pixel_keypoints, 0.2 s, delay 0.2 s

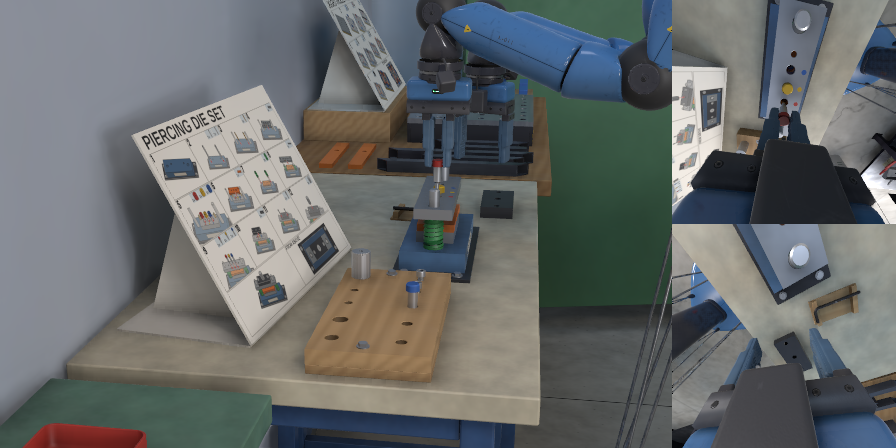R 252 -123 1761, 0 96 28, -88 -13 45, 70. L 158 -102 1580, 1 96 28, 98 5 -18, 17. Base. Camera 513, -1 -96 -28

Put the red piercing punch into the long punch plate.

R646290500 L601288500606404501594403499 B500500500
